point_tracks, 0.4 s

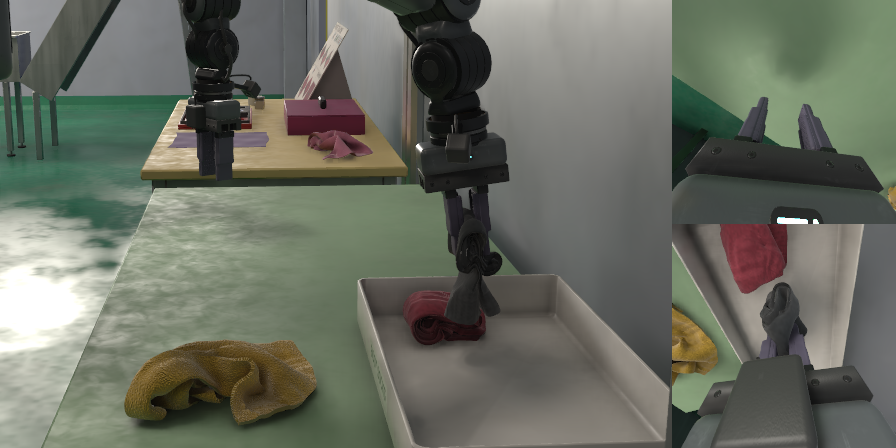R 155 24 1216, 13 96 25, 99 -15 4, 17. L -205 -91 1803, 0 97 24, 61 19 -77, 44. Base. Camera 1260, 0 -97 -24
0: (458.5, 141.8, 1.186)
1: (453.7, 246.2, 1.215)
2: (485.2, 241.5, 1.216)
10: (212.7, 99.4, 1.774)
11: (224.5, 172.5, 1.778)
12: (205.0, 166.8, 1.827)
base: (0.000, 0.000, 0.000)

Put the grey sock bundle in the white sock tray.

0: (459.2, 177.2, 1.188)
1: (457.8, 280.1, 1.217)
2: (483.0, 276.2, 1.218)
10: (212.7, 99.4, 1.774)
11: (224.5, 172.6, 1.778)
12: (205.1, 166.8, 1.827)
